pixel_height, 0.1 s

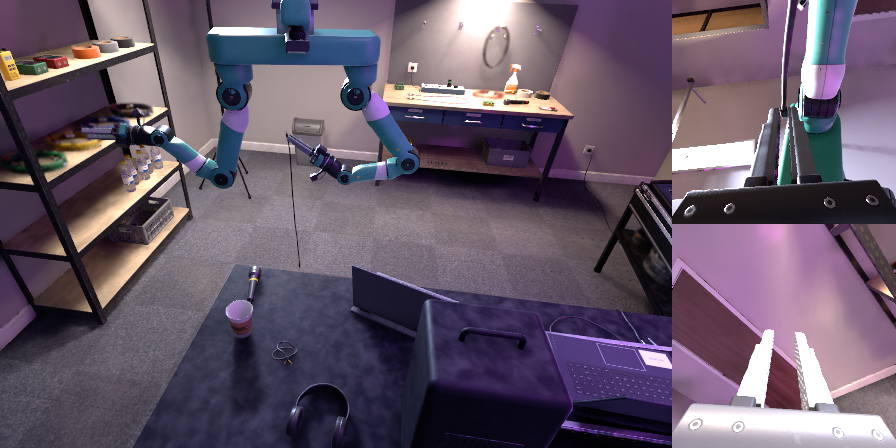R -823 506 1258, -100 -2 -3, -3 76 65, 24. L -148 536 1343, -84 -53 9, -11 0 -99, 9. Base. Camera 1097, 2 56 83, 100 -3 0

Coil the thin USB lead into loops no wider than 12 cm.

R091140564 L290144535500500500499 B500500500
